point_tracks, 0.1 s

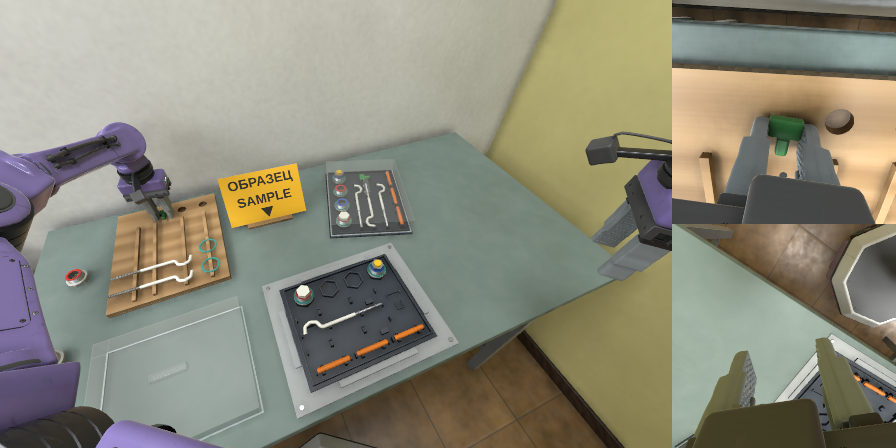R 377 40 399, 0 67 74, -41 68 -61, 50. L -457 -29 772, -1 67 75, 97 -19 17, 25. Base. Camera 1433, 0 -67 -74
0: (690.1, 184.8, 0.310)
1: (606.8, 234.2, 0.420)
2: (615.5, 272.1, 0.378)
10: (139.8, 176.5, 0.682)
11: (171.2, 210.7, 0.776)
12: (153.0, 213.7, 0.768)
base: (0.000, 0.000, 0.000)

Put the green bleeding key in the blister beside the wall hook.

0: (690.2, 184.8, 0.310)
1: (606.8, 234.2, 0.420)
2: (615.5, 272.1, 0.378)
10: (137.5, 168.2, 0.658)
11: (168.5, 204.7, 0.751)
12: (153.2, 207.2, 0.745)
